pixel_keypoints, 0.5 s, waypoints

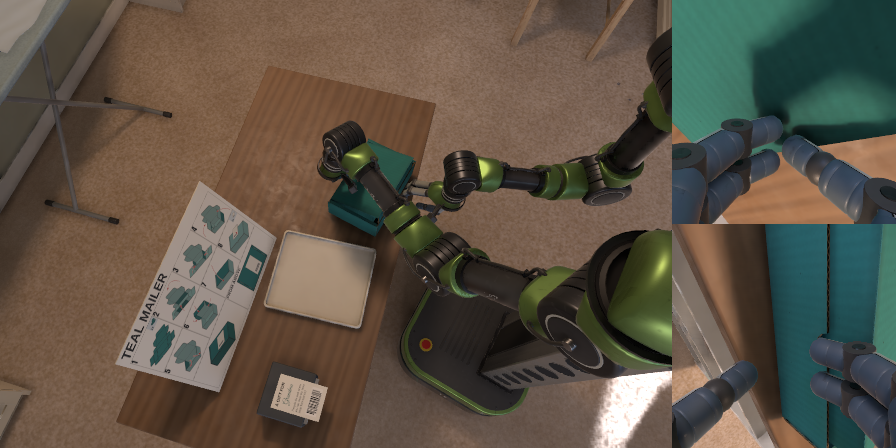R 209 -64 1222, -52 4 85, -71 -57 -41, 32, tips 0 -25 146, 12 24 147, -12 24 147. L 40 -145 1246, 35 0 94, -80 53 30, 0, tips 0 8 144, 12 -10 147, -12 -9 147. Base. Camera 1197, -1 -37 -93

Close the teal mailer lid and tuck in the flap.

R611455492581464489572450491t500505500i500495500m500495500 L499413505510426506519416503t500514504i500500500m500500500 B500500500
